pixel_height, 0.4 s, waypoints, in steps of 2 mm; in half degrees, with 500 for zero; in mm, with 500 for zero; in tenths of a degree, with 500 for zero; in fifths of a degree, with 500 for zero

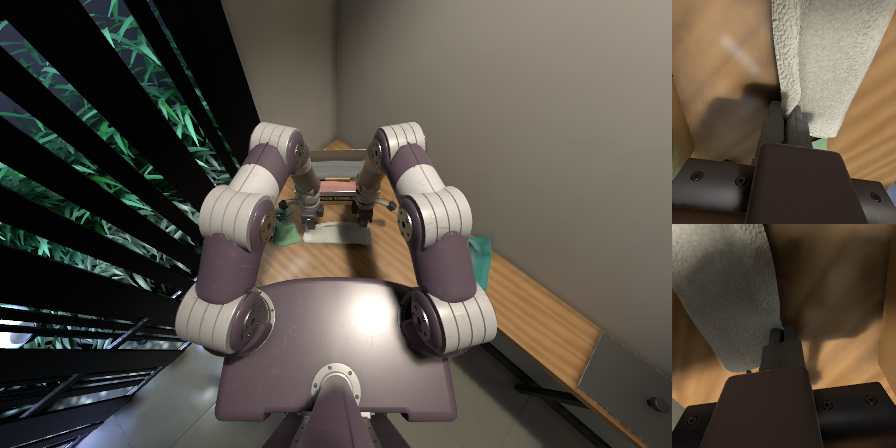R 104 839 429, 3 99 -12, 7 12 99, 2. L -91 837 422, -3 99 -11, -8 -11 -99, 7. Base. Head 0 63. Camera 1657, 0 89 45, 100 0 0

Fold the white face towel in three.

R363222411501500501498 L311224413501500500499 B500500500
